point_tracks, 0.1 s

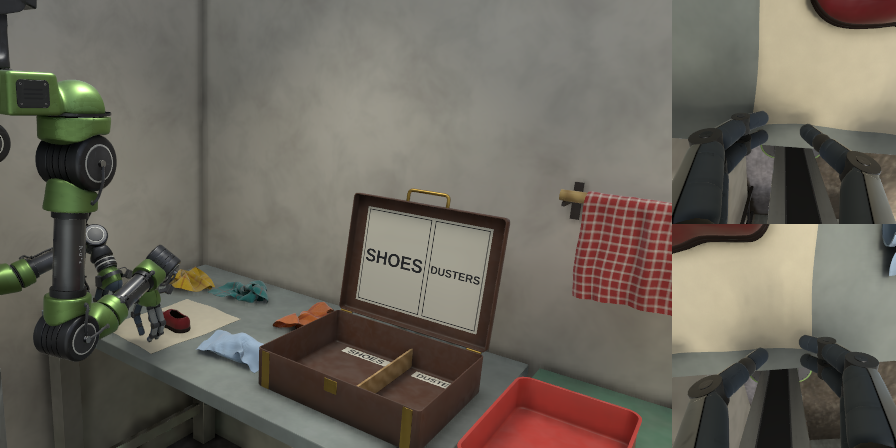R -534 308 1651, -5 97 23, 81 18 -56, 34, tips 0 -26 145, 12 25 146, -12 25 146. L -678 276 1754, -5 97 23, 81 17 -56, 34, tips 0 26 145, 12 -25 146, -12 -25 146. Base. Camera 1532, 5 -97 -23
0: (145.4, 291.8, 1.623)
1: (140.5, 329.1, 1.666)
2: (152.5, 334.5, 1.636)
3: (0.000, -0.026, 0.145)
4: (0.012, 0.025, 0.146)
5: (-0.012, 0.025, 0.146)
10: (108.3, 276.7, 1.727)
11: (115.1, 317.0, 1.739)
12: (104.3, 312.3, 1.769)
13: (0.000, 0.026, 0.145)
14: (0.012, -0.025, 0.146)
15: (-0.012, -0.025, 0.146)
base: (0.000, 0.000, 0.000)

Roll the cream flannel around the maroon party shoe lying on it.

0: (144.1, 297.8, 1.625)
1: (139.2, 335.2, 1.667)
2: (151.2, 340.5, 1.637)
3: (0.000, -0.027, 0.146)
10: (106.9, 282.2, 1.731)
11: (113.7, 322.4, 1.743)
12: (103.0, 317.6, 1.773)
13: (0.000, 0.027, 0.145)
14: (0.012, -0.026, 0.147)
15: (-0.012, -0.026, 0.147)
